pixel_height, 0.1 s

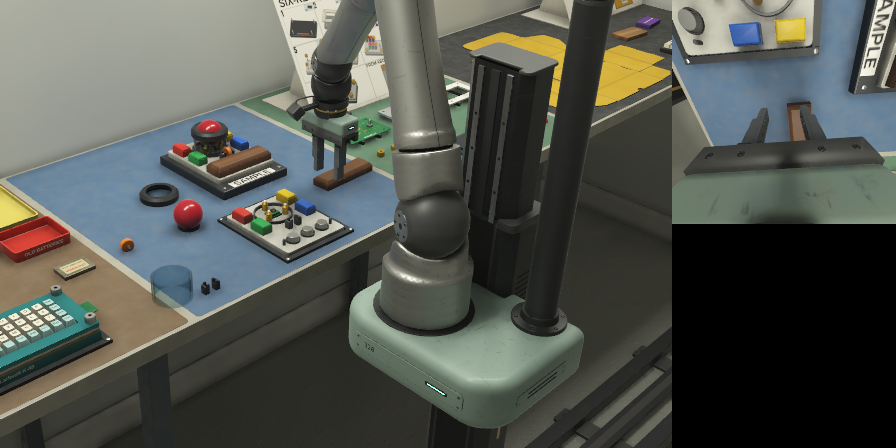R 10 828 1647, 0 100 0, -72 0 70, 45. Base. Camera 883, 2 50 87, 100 -3 0

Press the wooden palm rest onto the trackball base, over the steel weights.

R337161051501499500500 B500500500
